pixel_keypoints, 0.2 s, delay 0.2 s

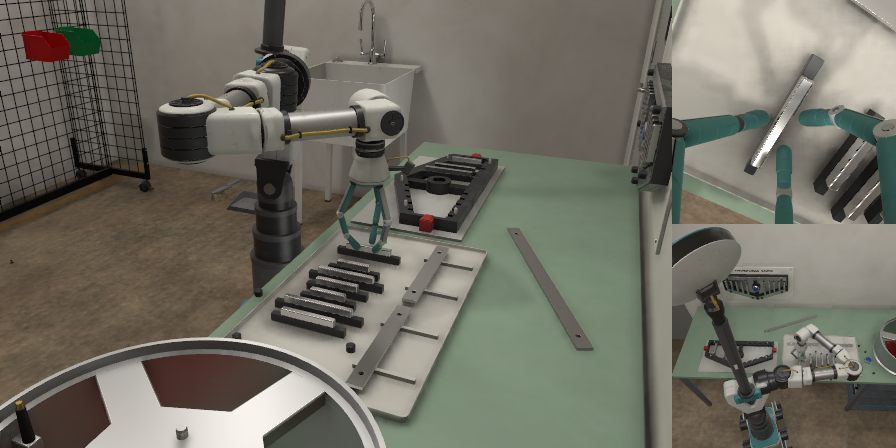R 70 43 1295, 0 91 41, -41 37 -83, 32, tips 0 -22 199, 19 11 200, -19 11 199. Base. Camera 611, 0 -91 -41

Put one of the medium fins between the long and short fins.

R532459504534530499528541508t500506500i496497500m505498500 B500500500
